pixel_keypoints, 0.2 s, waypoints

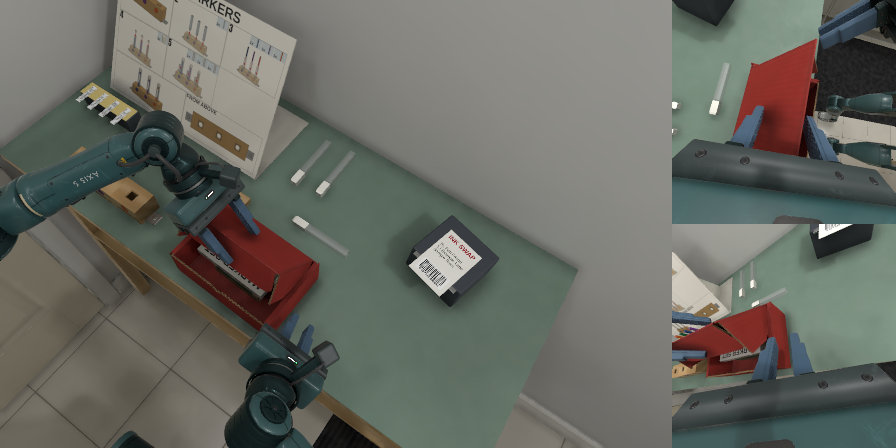R -56 160 751, 16 -34 93, 77 62 10, 19. L -158 29 792, 41 71 58, -58 69 -43, 55. Base. Camera 869, 6 -47 -88

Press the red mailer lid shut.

R484740507480646500500670509 L350469505385564520412514505 B500500500
